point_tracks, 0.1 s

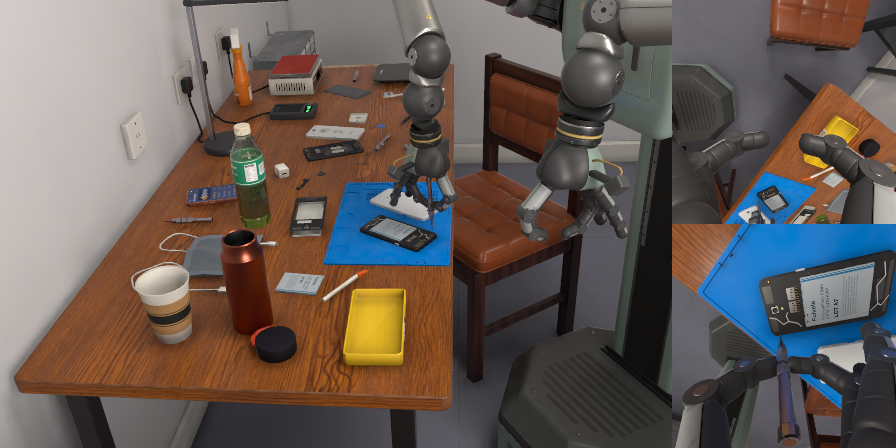R 189 -33 1448, 13 84 53, -67 -32 67, 5, tips 0 -13 129, 23 81 144, 0 10 131, -23 81 144. L 310 21 1030, -9 90 42, -92 9 -38, 26, tips 0 23 129, 23 -102 129, 0 -21 131, -23 -102 129. Base. Camera 770, -8 -87 -49
0: (425.9, 153.2, 1.384)
1: (434.4, 208.4, 1.439)
2: (424.9, 204.6, 1.456)
3: (0.000, -0.013, 0.129)
4: (0.023, 0.081, 0.144)
5: (0.000, 0.010, 0.131)
6: (-0.023, 0.081, 0.144)
10: (571.4, 158.5, 0.979)
11: (539.2, 239.3, 1.022)
12: (565.4, 236.2, 1.039)
13: (0.000, 0.023, 0.129)
14: (0.023, -0.102, 0.129)
15: (0.000, -0.021, 0.131)
16: (-0.023, -0.102, 0.129)
base: (0.000, 0.000, 0.000)

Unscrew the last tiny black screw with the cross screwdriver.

0: (426.2, 152.3, 1.387)
1: (432.6, 208.6, 1.439)
2: (429.3, 204.1, 1.456)
3: (0.000, 0.008, 0.112)
4: (0.023, 0.082, 0.144)
5: (0.000, -0.023, 0.098)
6: (-0.023, 0.082, 0.144)
10: (571.4, 158.7, 0.979)
11: (539.1, 239.4, 1.021)
12: (565.6, 236.3, 1.039)
13: (0.000, 0.024, 0.129)
